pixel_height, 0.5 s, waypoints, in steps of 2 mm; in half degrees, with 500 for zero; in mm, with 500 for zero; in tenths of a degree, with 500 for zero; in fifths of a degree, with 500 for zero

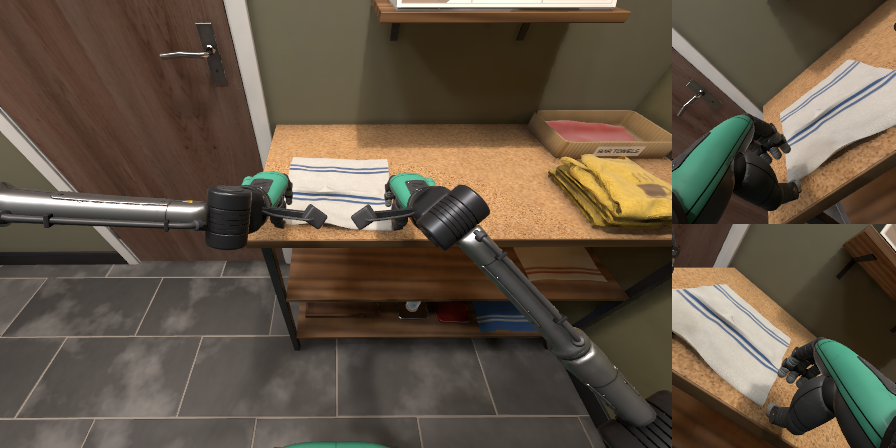R 114 390 386, -1 95 31, -6 -31 95, 36, tips 15 21 124, 21 72 125, 4 72 125, -13 72 122, -27 74 109. L -104 390 392, 2 94 33, -7 33 -94, 36, tips 15 -22 125, 21 -72 125, 4 -72 125, -12 -72 122, -27 -74 110. Base. Head 0 38. Camera 1256, 0 74 68, 100 0 0

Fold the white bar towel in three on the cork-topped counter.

R389213430505500500528t500486500i500514500m500514500r500514500l500515500 L281211431505500499539t500521500i500480500m500479500r500480500l500480498 B500500500
